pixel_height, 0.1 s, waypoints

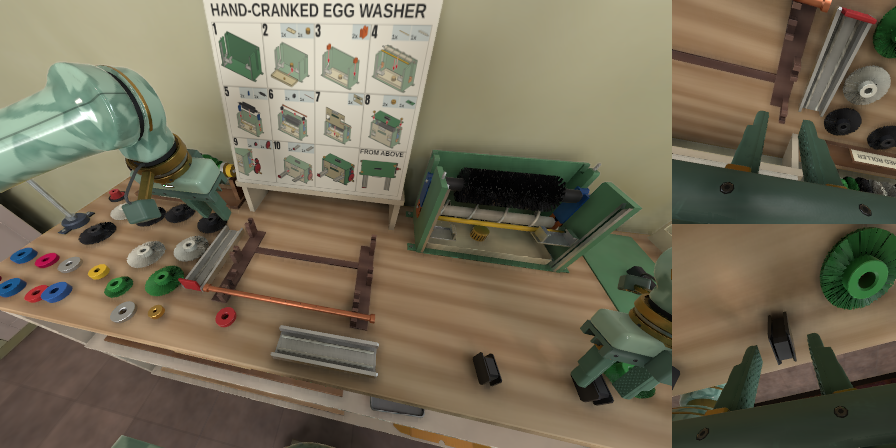R 407 412 71, -7 96 -27, 96 -1 -26, 45. L -229 283 316, 5 96 27, -98 0 18, 31. Base. Head 11 45. Camera 455, 0 71 71, 100 0 0

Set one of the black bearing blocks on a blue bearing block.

R597382034500500500500 L214211172 B500501500 E499500
